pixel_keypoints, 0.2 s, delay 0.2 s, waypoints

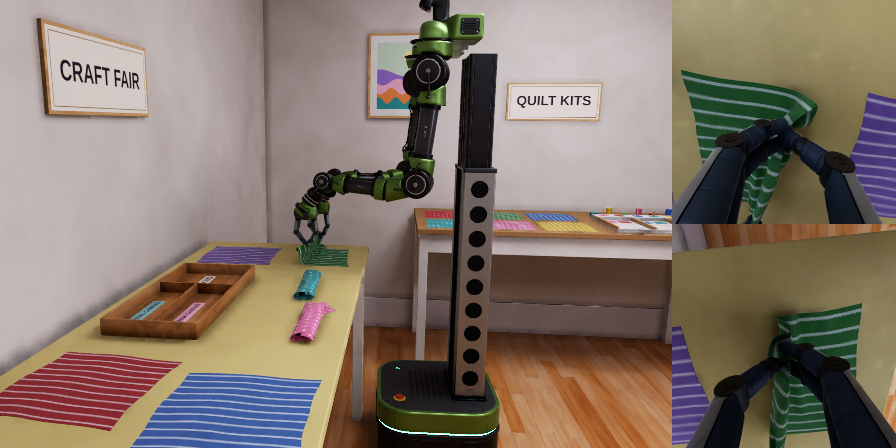R -70 41 2271, 0 98 18, 99 2 -10, 0, tips 0 -6 147, 12 5 148, -12 7 148. L -112 67 2086, 0 98 18, -100 -1 4, 0, tips 0 4 145, 12 -4 146, -12 -5 146. Base. Camera 1326, 1 -98 -18

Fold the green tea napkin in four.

R474481504470524504478525504t500521489i500484493m500484492 L458494505455540505463540504t500484491i500512494m500512494 B500500500
